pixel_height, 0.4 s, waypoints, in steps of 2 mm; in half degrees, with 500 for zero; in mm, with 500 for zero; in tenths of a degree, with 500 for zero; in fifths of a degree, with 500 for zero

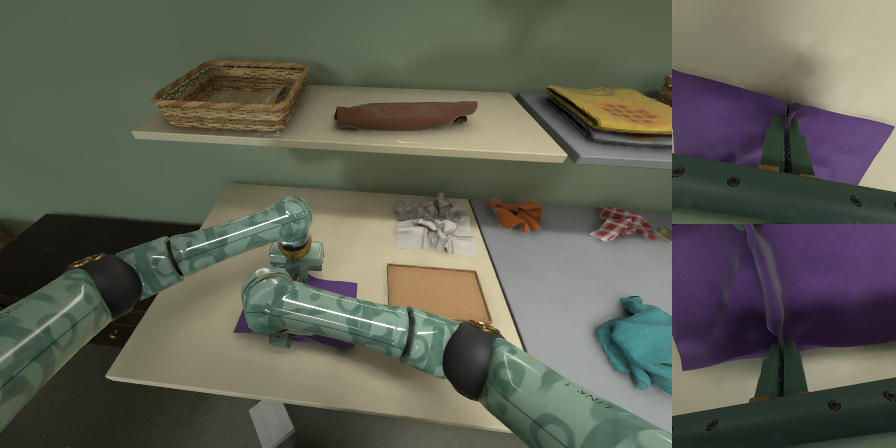R -92 553 223, 1 98 17, 100 1 -9, 3. L -83 554 352, 1 100 1, 100 -1 -10, 3. Base. Head 6 46. Camera 1406, 0 72 70, 100 0 0

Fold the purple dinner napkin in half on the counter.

R288320451500502500502 L299266451500501501502 B500500499
